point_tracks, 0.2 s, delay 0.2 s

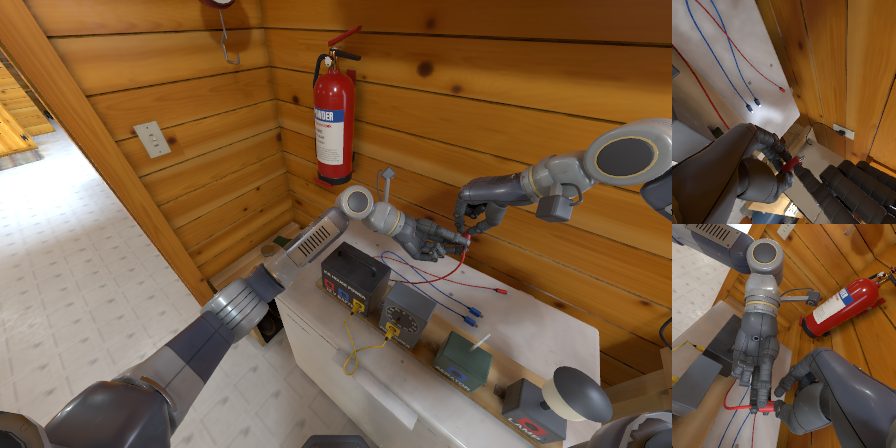R 264 8 469, 7 68 73, -68 -51 53, 0, tips 13 37 123, 19 54 125, 6 43 69, -10 41 62, -21 40 56. L 258 37 475, 88 19 -44, -33 -44 -84, 7, tips 14 -43 123, 23 -67 125, 6 -64 125, -10 -43 56, -22 -42 51. Base. Head 0 42. Camera 688, 0 -74 -67
0: (491.0, 178.6, 0.381)
1: (470.7, 229.7, 0.464)
2: (461.1, 224.6, 0.475)
3: (0.013, 0.037, 0.123)
4: (0.019, 0.054, 0.125)
5: (0.006, 0.043, 0.069)
6: (-0.010, 0.041, 0.062)
7: (-0.021, 0.040, 0.056)
10: (402.3, 228.8, 0.528)
11: (462.2, 238.4, 0.464)
12: (460.5, 243.3, 0.486)
13: (0.014, -0.043, 0.123)
14: (0.023, -0.067, 0.125)
15: (0.006, -0.064, 0.125)
16: (-0.010, -0.043, 0.056)
17: (-0.022, -0.042, 0.051)
base: (0.000, 0.000, 0.000)
head: (-0.002, 0.733)

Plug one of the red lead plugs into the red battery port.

0: (497.5, 162.2, 0.369)
1: (479.5, 219.7, 0.448)
2: (461.8, 211.0, 0.466)
3: (0.013, 0.025, 0.123)
4: (0.016, 0.068, 0.125)
5: (0.006, 0.044, 0.074)
6: (-0.010, 0.039, 0.066)
7: (-0.021, 0.039, 0.060)
10: (402.2, 228.8, 0.528)
11: (461.8, 239.1, 0.467)
12: (460.5, 242.7, 0.484)
13: (0.017, -0.059, 0.117)
14: (0.022, -0.057, 0.122)
15: (0.005, -0.056, 0.122)
16: (-0.010, -0.044, 0.055)
17: (-0.021, -0.042, 0.051)
head: (0.000, 0.732)
